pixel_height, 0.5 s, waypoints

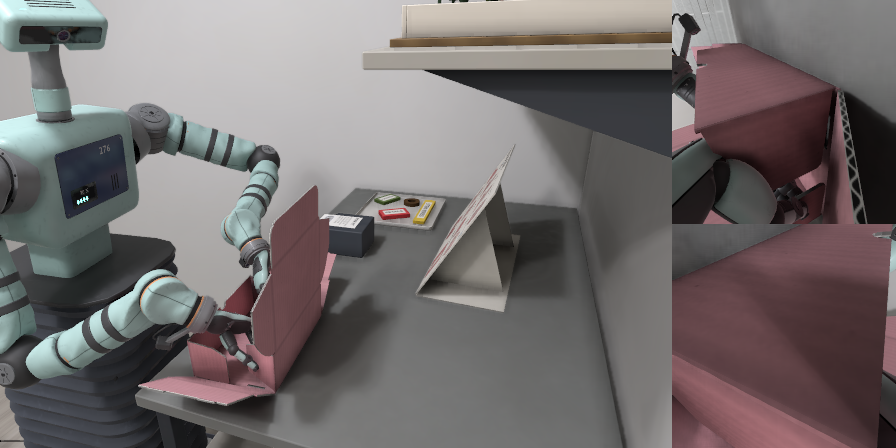R -151 541 679, 59 62 -52, 59 12 80, 0, tips 15 27 104, 17 38 103, 4 36 99. L -115 541 884, 80 59 -10, 19 -8 98, 0, tips 13 -26 103, 17 -35 103, 4 -36 105. Base. Camera 578, -1 39 92, 100 3 0

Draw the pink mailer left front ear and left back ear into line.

R259362035501500500511t500494500i501509501m499510502 L290298036500500499500t504466483i498518488m502515489 B500500500
